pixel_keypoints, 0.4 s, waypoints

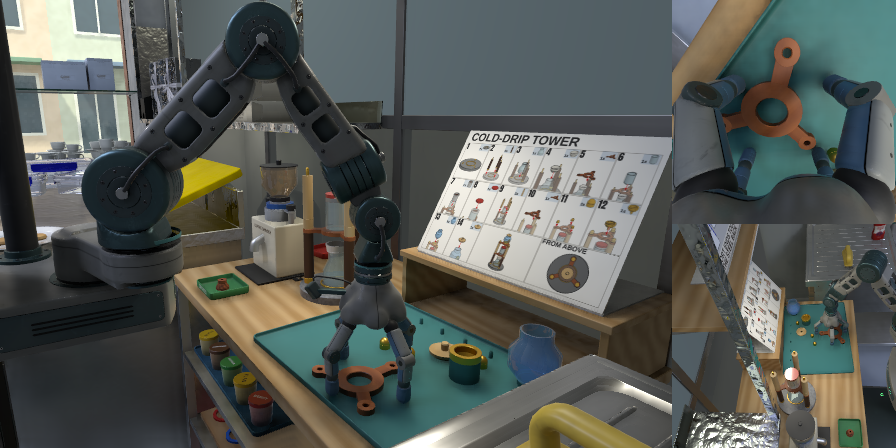R 58 241 777, 0 97 23, 82 -13 56, 134, tips 0 -76 157, 77 0 157, 0 76 158, -77 0 157. Base. Camera 1192, 0 -97 -23

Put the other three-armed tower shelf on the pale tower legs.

R534618501497739504566699498t500502500i498500500m500498500r503500500 B500500500
